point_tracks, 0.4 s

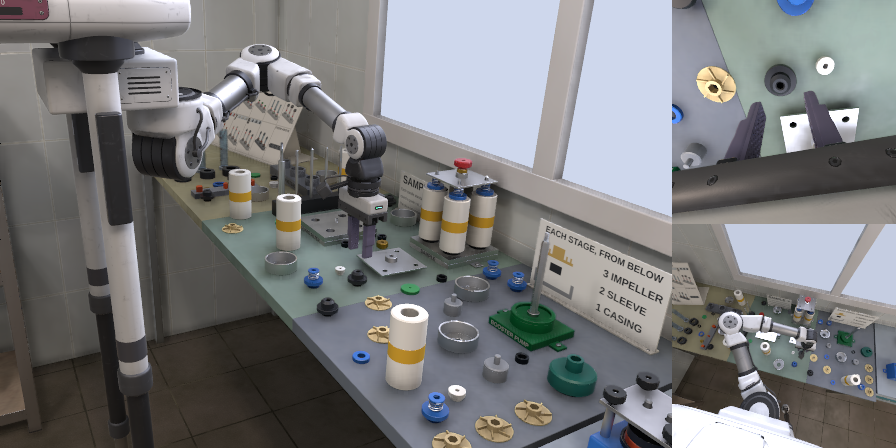R 50 49 1265, -3 93 36, -53 -32 79, 41. Base. Camera 588, 4 -93 -36
0: (362.1, 191.8, 1.222)
1: (367.5, 251.8, 1.241)
2: (351.2, 241.4, 1.289)
base: (0.000, 0.000, 0.000)

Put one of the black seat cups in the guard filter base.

0: (362.5, 194.0, 1.222)
1: (368.3, 253.9, 1.242)
2: (351.3, 243.6, 1.289)
